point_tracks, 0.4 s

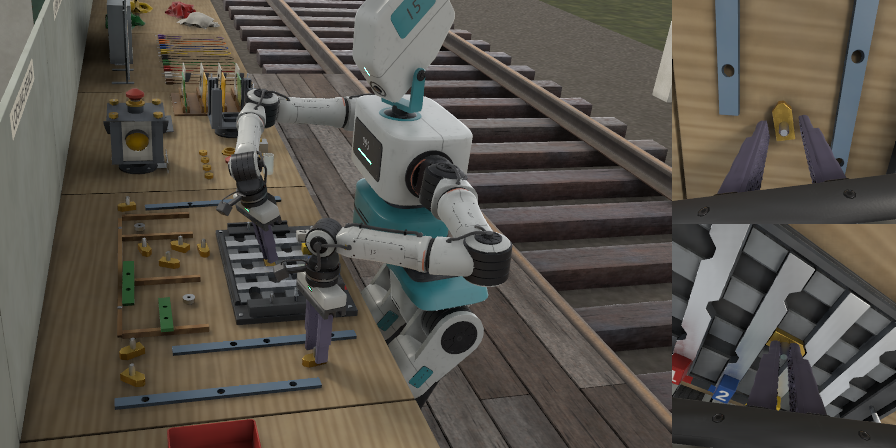R -160 76 1857, 16 79 59, -60 -39 70, 11. L -40 256 1556, -7 89 44, -45 -43 78, 38. Base. Camera 953, 7 -89 -44
0: (258.0, 214.8, 1.787)
1: (272.5, 256.9, 1.847)
2: (265.7, 251.6, 1.868)
10: (319.2, 298.9, 1.503)
11: (309.5, 341.3, 1.579)
12: (321.7, 357.0, 1.533)
base: (0.000, 0.000, 0.000)

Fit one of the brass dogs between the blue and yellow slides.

0: (257.7, 215.5, 1.786)
1: (273.8, 258.3, 1.843)
2: (264.4, 251.0, 1.872)
10: (319.3, 298.9, 1.503)
11: (313.4, 346.3, 1.564)
12: (317.6, 351.8, 1.548)
